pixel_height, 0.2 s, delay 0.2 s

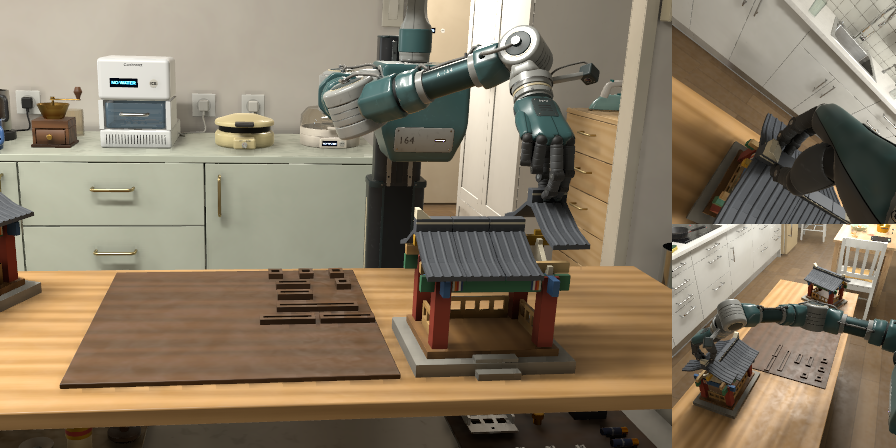R 325 222 1096, -1 100 -1, 13 -1 -99, 13, tips 14 33 124, 24 61 125, 6 61 125, -10 43 56, -22 42 51. Base. Camera 480, 1 25 97, 100 -3 0

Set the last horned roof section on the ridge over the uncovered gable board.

R547207229500499500487t501515495i499493498m499492497r500499501l500500500 B500500500
